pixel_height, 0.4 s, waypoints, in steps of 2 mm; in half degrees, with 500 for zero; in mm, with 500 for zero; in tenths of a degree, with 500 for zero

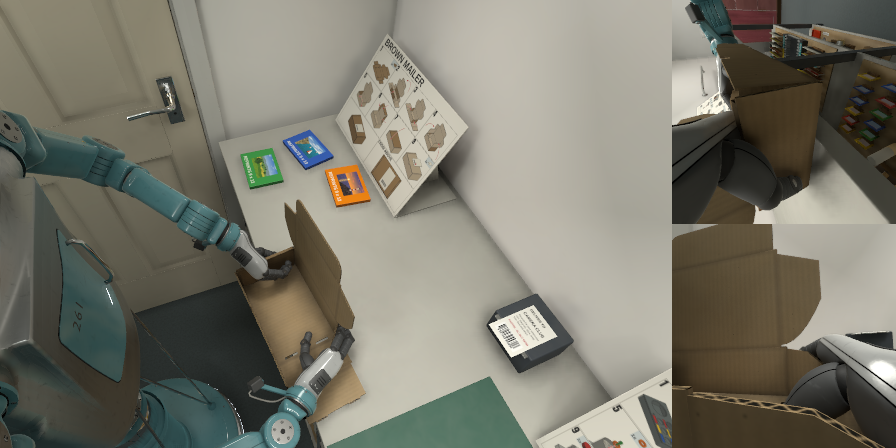R -6 910 391, -1 50 87, 84 -46 28, 51, tips 34 21 123, 20 88 125, 4 85 126. L -108 892 568, 64 63 44, -48 -12 87, 7, tips 16 -36 123, 21 -58 124, 4 -57 124. Base. Camera 1781, 2 79 61, 100 -2 0

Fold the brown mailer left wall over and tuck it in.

R322338430498500497513t480487502i501498500m500500500 L282265436507501493493t499498499i500501500m500502499 B500500500
